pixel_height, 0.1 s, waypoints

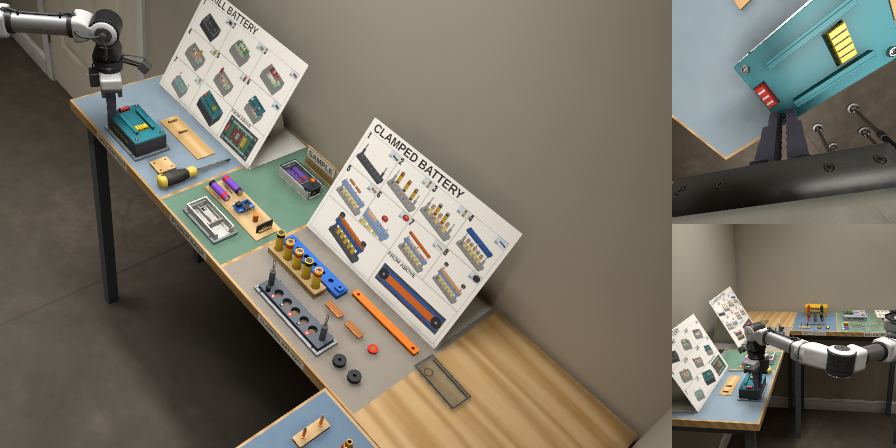R -382 1048 1396, 0 100 0, 32 0 -95, 8. Base. Camera 1111, 12 69 72, 99 -17 0

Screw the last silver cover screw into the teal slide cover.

R111109062500500500505 B499500501
